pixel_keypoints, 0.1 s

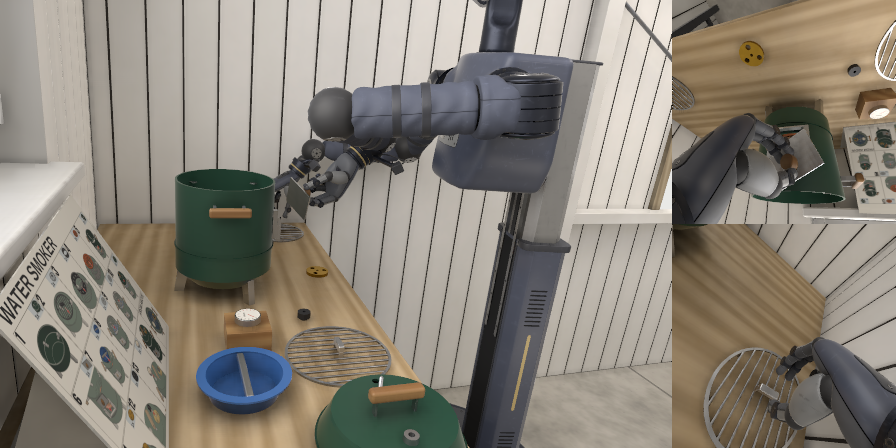R -181 -31 1520, -8 95 29, -96 0 -29, 34, tips 15 22 124, 23 72 125, 6 72 125, -10 40 66, -21 39 60. L -63 -73 1112, -80 21 -56, 21 -79 -58, 13, tips 15 -33 124, 24 -63 125, 5 -60 125, -10 -43 56, -22 -42 51. Base. Camera 1251, 8 -95 -30

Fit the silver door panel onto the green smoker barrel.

R443426500450483501431483499t500499500i500500500m500500500r500499500l501500500 L512443490465442507465454497t501484495i499509497m500508496r500500500l500500500 B500500500
